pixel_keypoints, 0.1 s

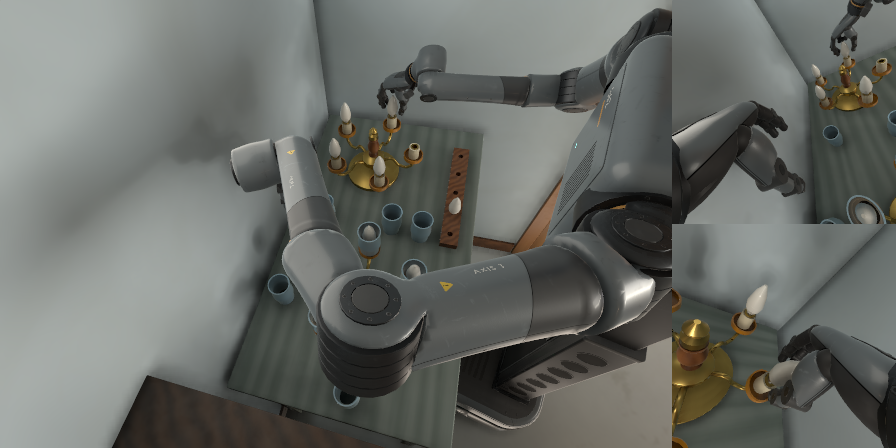R 177 -363 1182, 10 50 86, -74 -55 40, 43, tips 16 17 124, 26 76 125, 6 76 124, -13 40 66. L -113 -84 826, 9 51 86, 19 84 -51, 76, tips 16 0 124, 28 -93 125, 6 -93 125, -13 -40 67. Base. Camera 1018, -8 -51 -86

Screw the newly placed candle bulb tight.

R557275501567327504545321497t500499500i501501500m500499500r500500500 L435385500450465502445418498t500500500i500500500m500501500r500500500 B500500500
